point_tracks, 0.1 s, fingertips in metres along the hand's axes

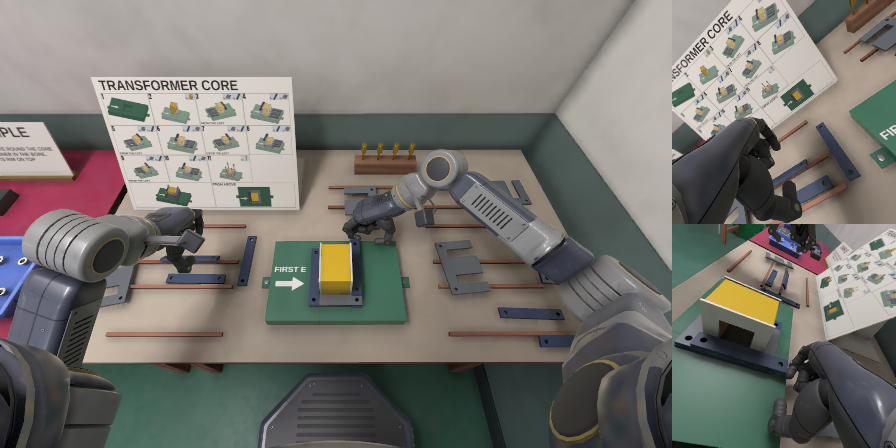R 72 42 653, -4 73 69, -98 -17 12, 16, tips 17 25 107, 17 69 108, 6 43 74, -10 40 66, -22 39 59. L -270 48 552, 0 57 82, 1 82 -57, 28, tips 16 -17 106, 16 -77 107, 7 -44 74, -10 -40 66, -22 -39 60. Base. Head 0 55. Camera 593, 0 -57 -82
0: (373.1, 200.7, 0.570)
1: (374.0, 242.9, 0.650)
2: (358.5, 240.1, 0.655)
3 thumb: (0.017, 0.025, 0.107)
4 index: (0.017, 0.069, 0.108)
5 middle: (0.006, 0.043, 0.074)
6 ring: (-0.010, 0.040, 0.066)
7 little: (-0.022, 0.039, 0.059)
10: (165.3, 210.3, 0.453)
11: (192.5, 258.7, 0.538)
12: (199.2, 237.2, 0.566)
13 thumb: (0.016, -0.017, 0.106)
14 index: (0.016, -0.077, 0.107)
15 middle: (0.007, -0.044, 0.074)
16 ring: (-0.010, -0.040, 0.066)
17 little: (-0.022, -0.039, 0.060)
base: (0.000, 0.000, 0.000)
head: (-0.001, 0.961)

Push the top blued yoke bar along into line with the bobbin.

0: (373.0, 206.0, 0.563)
1: (374.0, 248.0, 0.643)
2: (358.1, 245.2, 0.648)
10: (165.4, 210.3, 0.453)
11: (192.5, 258.8, 0.538)
12: (199.3, 237.1, 0.566)
17 little: (-0.021, -0.039, 0.060)
